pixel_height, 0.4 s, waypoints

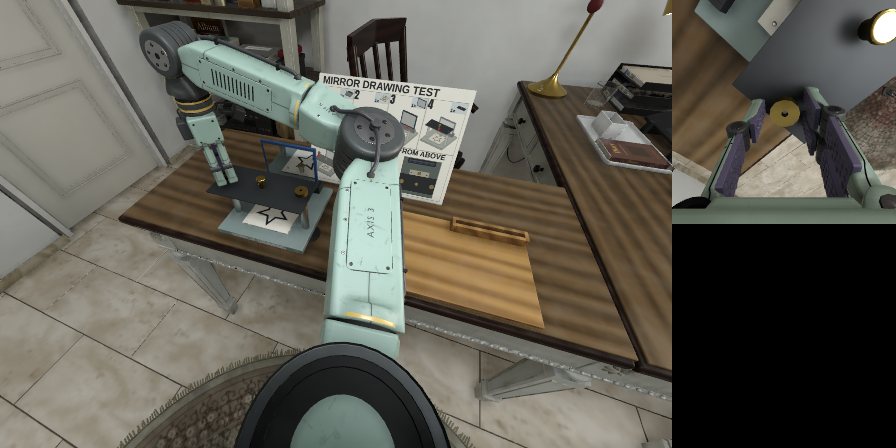R -268 368 489, 0 100 0, 45 0 -89, 39. Base. Camera 519, 0 75 66, 100 0 0

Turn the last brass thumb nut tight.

R223170150500399501500 B500500500
